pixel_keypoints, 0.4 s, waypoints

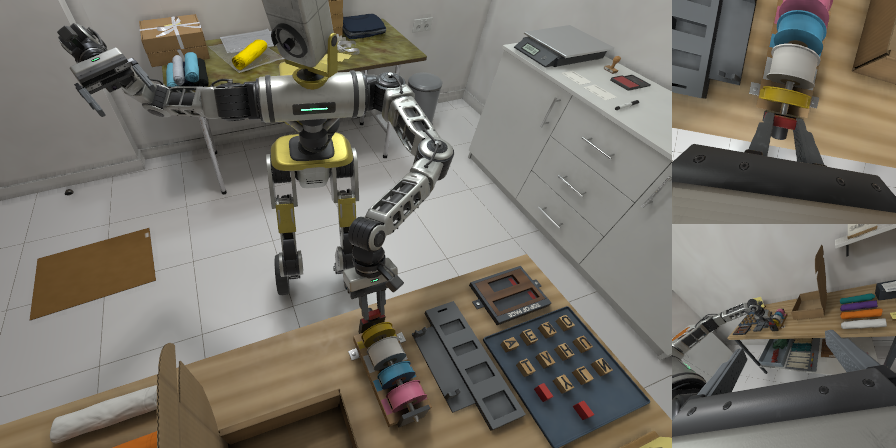R -471 -283 806, 66 71 -23, -74 58 -35, 110. L 86 202 833, 11 87 48, -94 25 -23, 29. Base. Camera 854, 1 -66 -75

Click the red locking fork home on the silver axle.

L533568506531632510539628502
